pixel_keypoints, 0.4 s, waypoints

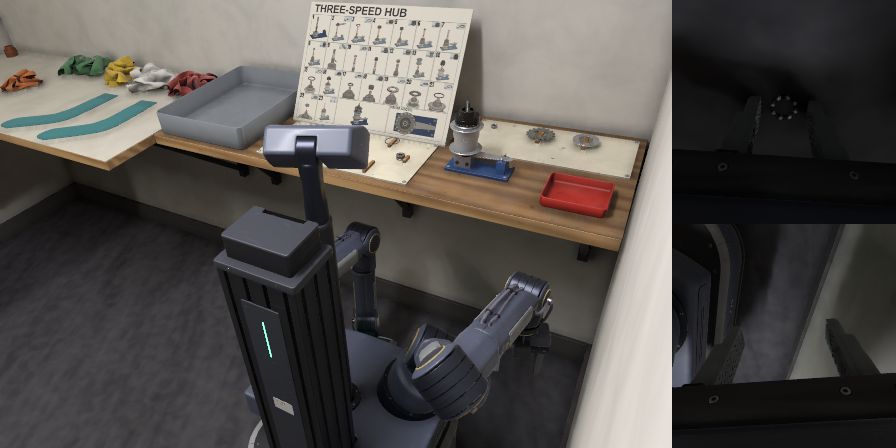R 396 313 1156, 10 81 58, 98 3 -21, 72. L 122 496 1842, 9 81 58, -51 54 -67, 40. Base. Camera 1501, -9 -81 -58

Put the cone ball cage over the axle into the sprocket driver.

R683653500656707500699712500 L532675501530718501537701501 B500500500
